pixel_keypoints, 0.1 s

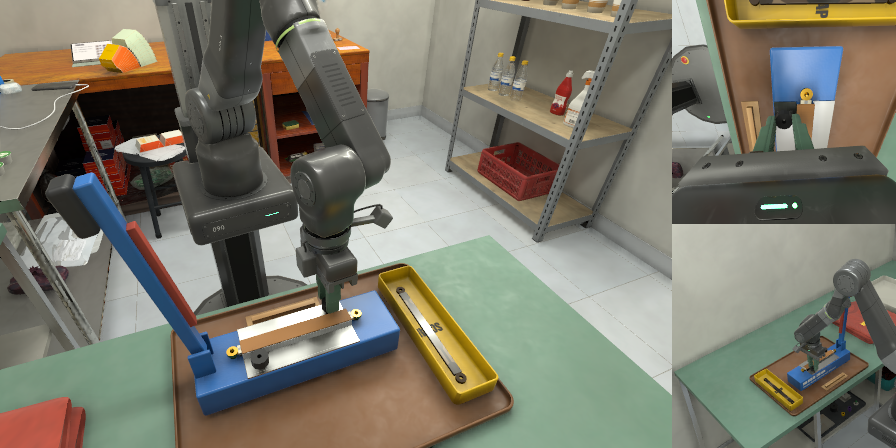R -12 123 638, 0 80 59, 42 54 -73, 23. Base. Camera 573, -1 -80 -59

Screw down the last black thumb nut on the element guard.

R490524500492597497491620505 B500500500
